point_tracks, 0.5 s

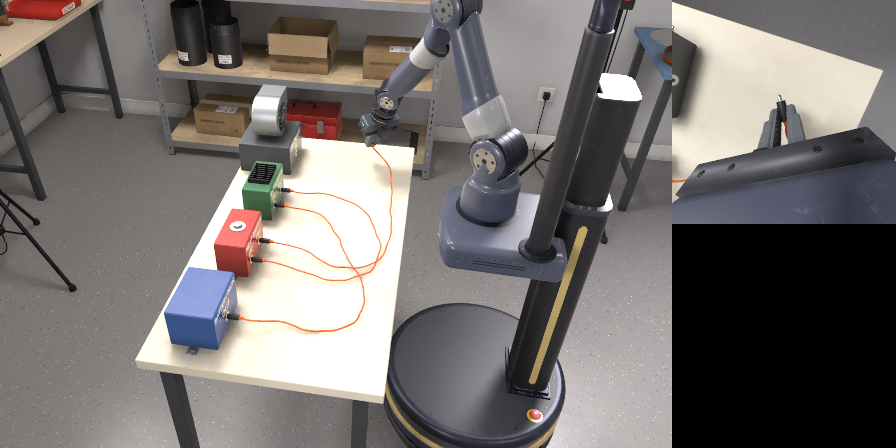R 110 -255 1852, -20 48 86, 89 -27 36, 11. Camera 1824, 1 -79 -62
0: (380.3, 116.5, 1.749)
1: (365.8, 142.0, 1.846)
2: (374.6, 139.8, 1.857)

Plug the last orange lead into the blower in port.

0: (362.0, 112.2, 1.774)
1: (346.4, 139.5, 1.862)
2: (350.7, 137.1, 1.874)
